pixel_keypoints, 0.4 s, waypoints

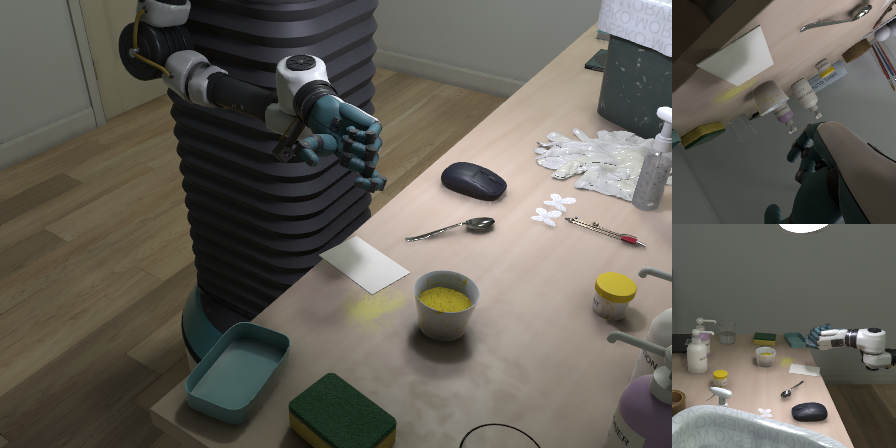R 1 -61 793, -18 45 -88, 89 45 4, 33, tips 16 13 113, 16 77 110, 6 44 74, -10 40 66, -21 39 60. Camera 546, 0 -82 -57

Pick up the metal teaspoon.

R535359456482437498510451482t500511493i501490498m500500500r500500500l500500500
